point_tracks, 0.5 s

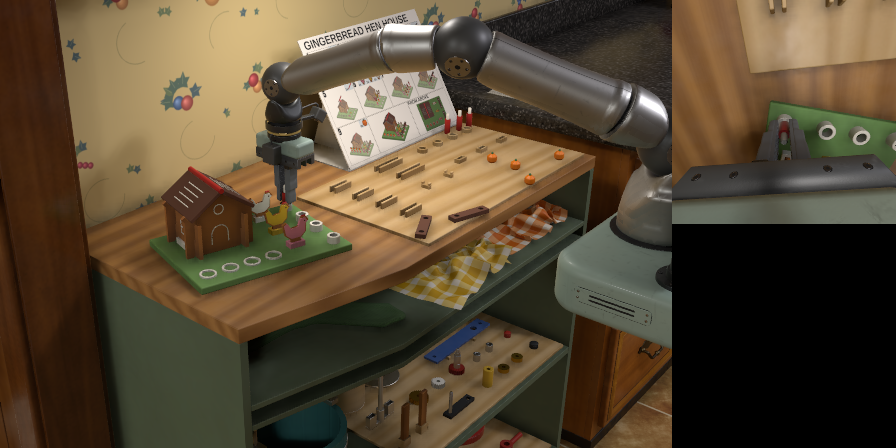R -96 -56 1773, 1 90 43, 75 28 -60, 13. Base. Camera 748, -1 -90 -43
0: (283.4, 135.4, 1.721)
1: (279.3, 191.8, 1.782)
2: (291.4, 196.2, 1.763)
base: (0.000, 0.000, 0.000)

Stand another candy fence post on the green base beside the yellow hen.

0: (283.3, 132.0, 1.718)
1: (277.5, 188.0, 1.783)
2: (293.1, 193.7, 1.757)
